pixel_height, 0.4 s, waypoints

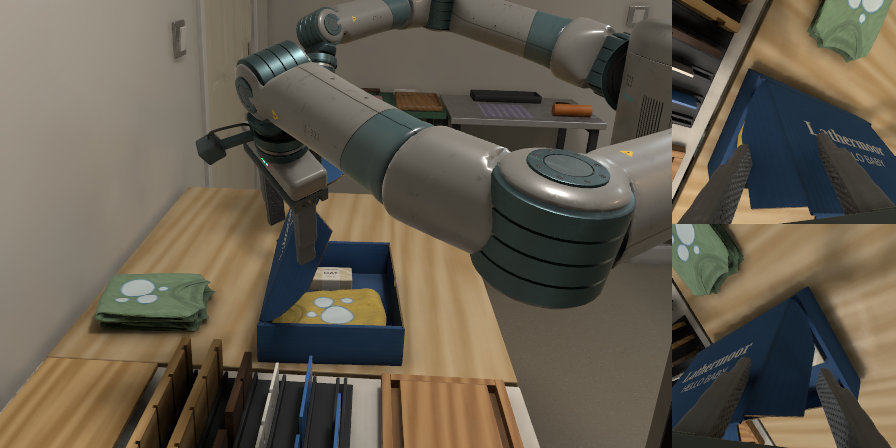R -32 345 1145, -2 88 -48, 63 38 67, 71. L -53 346 819, 3 88 47, -55 -38 74, 70. Base. Camera 557, 1 37 93, 100 -3 0

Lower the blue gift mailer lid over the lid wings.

R314164213500497500504 L298233213500497500505 B500500500
